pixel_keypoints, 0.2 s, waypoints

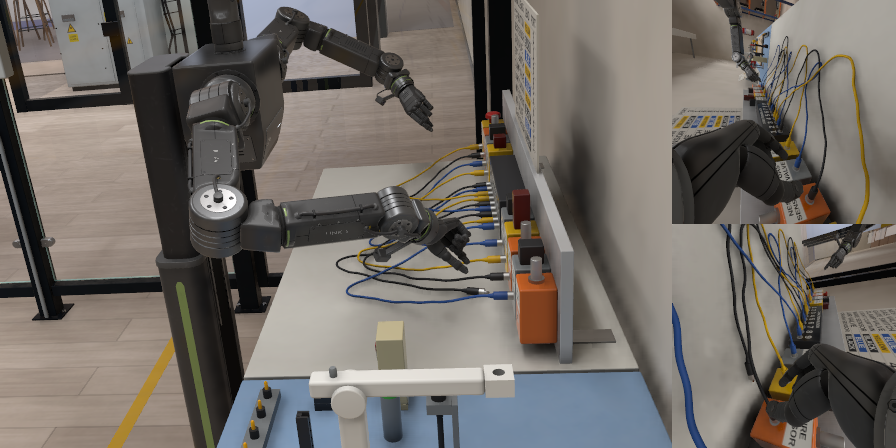R 233 73 1445, 70 70 15, 22 -41 89, 12, tips 13 22 104, 12 57 105, 6 37 62, -8 34 55, -18 33 50. L 250 -262 2111, 71 68 18, 11 -36 93, 19, tips 13 -18 105, 13 -62 106, 5 -36 62, -8 -34 56, -18 -32 50. Base. Camera 721, -10 -92 -38

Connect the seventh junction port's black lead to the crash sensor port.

R577488538619562534621549536t500500500i500500500m500500499r500500500l501500499 L561305500592351498592354502t500500500i500500500m500500500r500500500l500500500 B500500500
